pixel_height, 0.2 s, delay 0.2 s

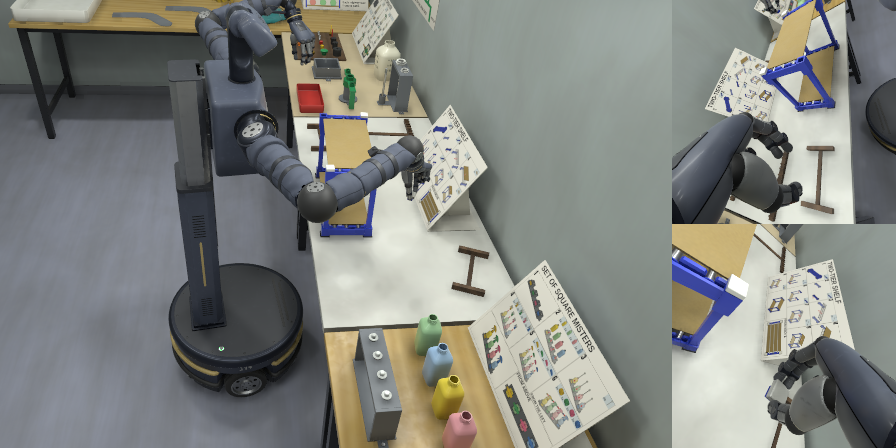R 294 954 1330, 15 99 -8, 30 3 95, 20, tips 15 27 124, 23 63 125, 7 62 126, -10 42 56, -22 41 51. L -72 884 2061, 1 100 0, -65 1 76, 37, tips 15 -21 125, 24 -72 125, 6 -73 125, -10 -40 66, -22 -39 60. Base. Camera 1222, 5 63 77, 100 -8 0

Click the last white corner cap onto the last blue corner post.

R400170298501466502485t501526491i499488496m499485494r500501499l500500500 Lt500500500i500499500r500500500l500500500 B500500500
